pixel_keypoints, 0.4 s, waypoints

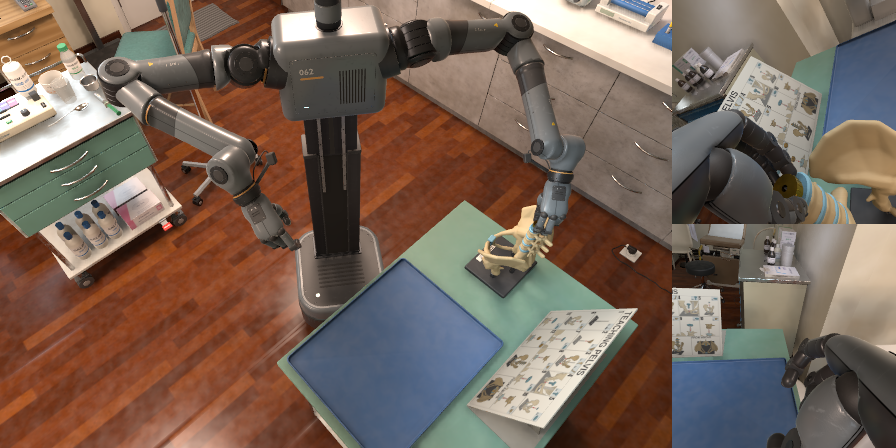R -104 25 1099, 46 36 82, 26 82 -51, 28, tips 17 16 108, 27 77 109, 6 43 74, -13 40 67. L 573 0 1308, 2 60 80, 18 -79 59, 19, tips 21 -29 123, 25 -65 125, 6 -64 125, -14 -42 56. Base. Camera 1389, -3 -57 -82

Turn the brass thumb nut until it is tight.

R425486500453504498457525502t500500500i500500500m500500500r500500500 L715457500700493497700504504t496472489i498519493m500515492r500500500 B500500500
